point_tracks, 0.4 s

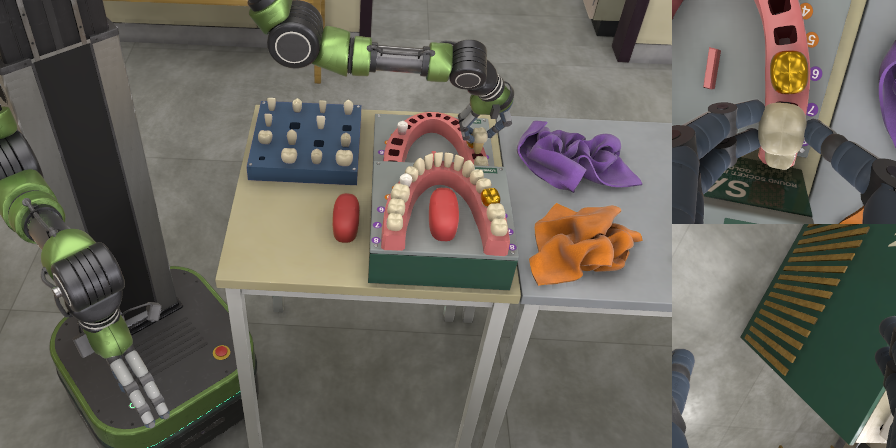R -298 263 1131, 32 89 32, 53 11 -84, 126, tips 0 -75 146, 12 74 147, -12 74 147. L 324 -204 1673, -3 51 86, 100 -5 7, 26, tips 0 21 145, 12 -21 146, -12 -22 147. Base. Camera 1153, 1 -70 -71
0: (104.8, 329.5, 1.093)
1: (123.6, 383.1, 1.192)
2: (153.6, 412.4, 1.070)
3: (0.000, -0.075, 0.146)
4: (0.012, 0.074, 0.147)
5: (-0.012, 0.074, 0.147)
10: (491.3, 96.8, 1.570)
11: (490.0, 131.5, 1.675)
12: (469.9, 132.3, 1.672)
13: (0.000, 0.021, 0.145)
14: (0.012, -0.021, 0.146)
15: (-0.012, -0.022, 0.147)
base: (0.000, 0.000, 0.000)

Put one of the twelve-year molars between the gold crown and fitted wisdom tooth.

0: (104.5, 329.6, 1.093)
1: (123.4, 383.1, 1.192)
2: (153.3, 412.5, 1.069)
10: (492.0, 99.4, 1.574)
11: (487.9, 134.2, 1.678)
12: (474.3, 134.6, 1.677)
13: (0.000, 0.003, 0.138)
14: (0.012, -0.007, 0.142)
15: (-0.012, -0.006, 0.141)
